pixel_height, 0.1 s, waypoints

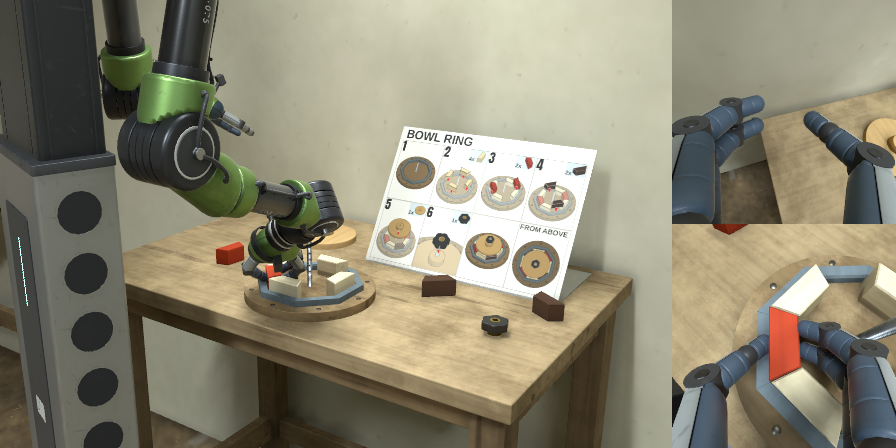R -119 553 1411, -8 73 68, 98 -8 20, 22, tips 0 -19 145, 12 20 146, -12 19 146. L -231 387 1964, 67 57 47, 57 0 -82, 36, tips 0 27 145, 12 -26 146, -12 -26 146. Base. Camera 600, 0 31 95, 100 0 0

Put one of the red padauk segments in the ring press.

R272273047500500500497t500499500i500499500m500499500 L238120232500501500499t500500500i500501500m500500500 B500500500
